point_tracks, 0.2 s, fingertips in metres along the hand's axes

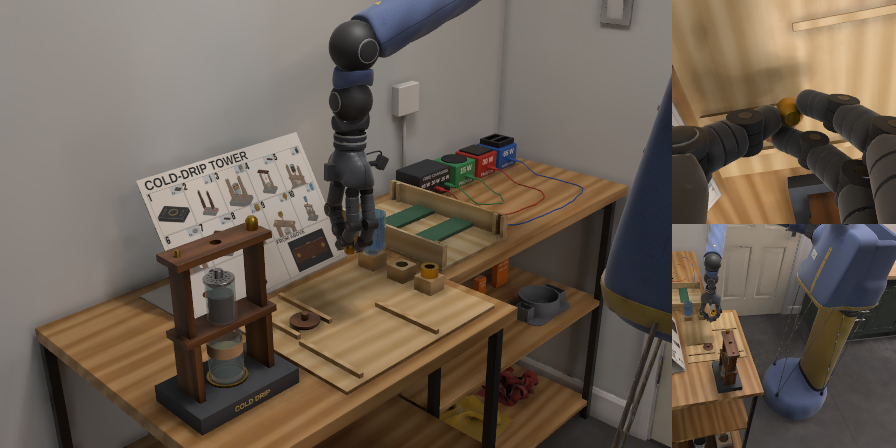R 21 30 1507, -2 94 33, 51 30 -81, 0, tips 0 -13 175, 15 19 178, -15 1 174. Camera 1560, -2 -92 -39
0: (347.9, 177.4, 1.467)
1: (343.2, 237.1, 1.515)
2: (348.9, 240.6, 1.499)
3 thumb: (0.000, -0.013, 0.175)
4 index: (0.015, 0.019, 0.178)
5 middle: (-0.015, 0.001, 0.174)

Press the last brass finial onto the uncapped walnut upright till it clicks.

0: (323.5, 166.2, 1.437)
1: (319.7, 227.6, 1.485)
2: (325.1, 230.9, 1.469)
3 thumb: (0.000, -0.001, 0.169)
4 index: (0.015, -0.001, 0.170)
5 middle: (-0.015, 0.001, 0.175)
